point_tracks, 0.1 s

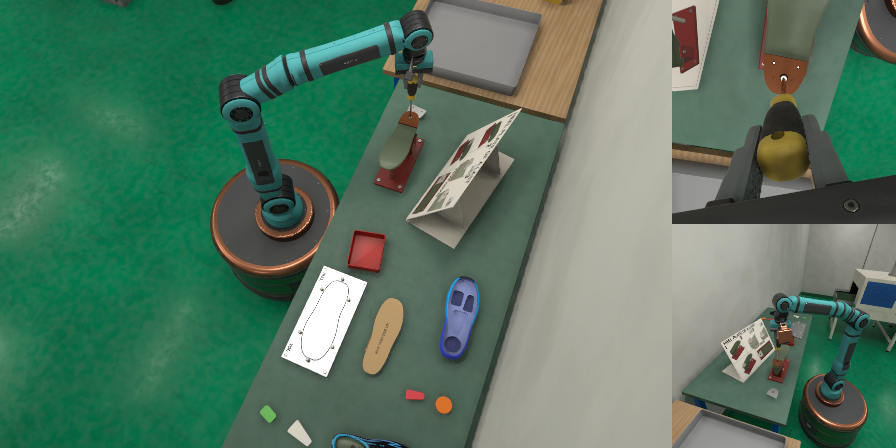R 242 -445 1590, 10 41 91, -100 4 9, 31. Base. Camera 1588, -9 -43 -90
0: (413.1, 56.0, 1.481)
1: (419.5, 82.3, 1.588)
2: (403.3, 83.3, 1.592)
base: (0.000, 0.000, 0.000)

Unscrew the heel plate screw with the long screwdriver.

0: (413.4, 56.4, 1.483)
1: (416.4, 80.0, 1.595)
2: (405.9, 86.5, 1.589)
